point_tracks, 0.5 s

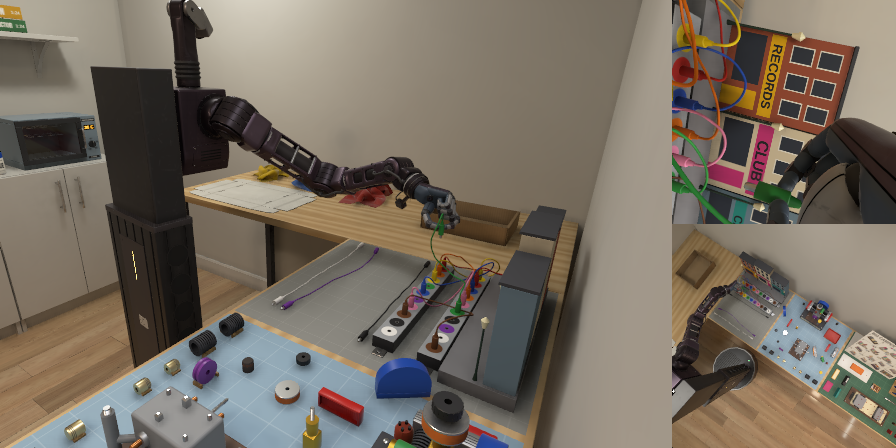R 237 11 904, -8 79 -61, 99 0 -13, 2, tips 14 28 90, 15 47 92, 6 37 53, -8 36 47, -18 35 43. Base. Camera 490, 3 -94 -35
0: (438.0, 188.3, 0.978)
1: (436.9, 228.0, 0.906)
2: (446.9, 228.0, 0.903)
3: (0.014, 0.028, 0.090)
4: (0.015, 0.047, 0.092)
5: (0.006, 0.037, 0.053)
6: (-0.008, 0.036, 0.047)
7: (-0.018, 0.035, 0.043)
base: (0.000, 0.000, 0.000)

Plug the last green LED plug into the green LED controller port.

0: (427.9, 223.4, 1.009)
1: (426.5, 264.5, 0.937)
2: (435.4, 264.6, 0.934)
3: (0.015, 0.036, 0.086)
4: (0.017, 0.039, 0.087)
5: (0.006, 0.038, 0.053)
